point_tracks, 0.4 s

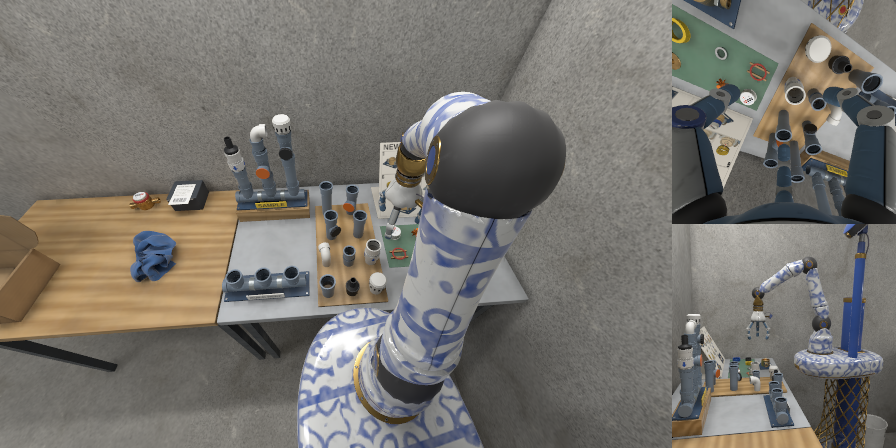R 169 -11 703, 0 63 78, -100 3 -2, 101, tips 0 -62 147, 49 28 147, -49 28 147. Base. Camera 796, 0 -62 -78
0: (404.1, 187.7, 0.609)
1: (416.5, 218.5, 0.704)
2: (373.6, 219.7, 0.702)
3: (0.000, -0.062, 0.147)
4: (0.049, 0.028, 0.147)
5: (-0.049, 0.028, 0.147)
base: (0.000, 0.000, 0.000)

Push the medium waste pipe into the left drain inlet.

0: (381.0, 182.9, 0.689)
1: (392.2, 212.6, 0.780)
2: (359.3, 210.4, 0.786)
3: (0.000, -0.051, 0.147)
4: (0.043, 0.025, 0.147)
5: (-0.043, 0.025, 0.147)
